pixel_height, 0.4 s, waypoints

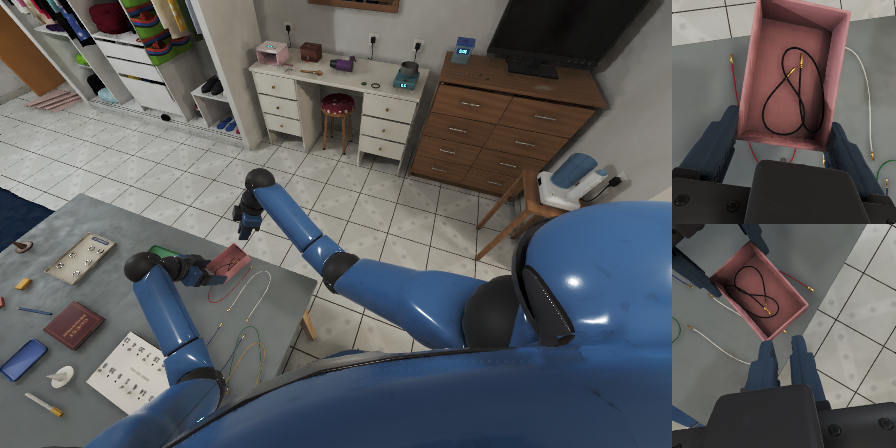R -299 647 412, -45 88 -15, -32 0 95, 16. L -403 735 318, 28 90 34, 77 0 -64, 78. Base. Camera 850, 0 82 57, 100 0 0

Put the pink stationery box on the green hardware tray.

R242233202500500500500 L198266112500446500492 B500500500
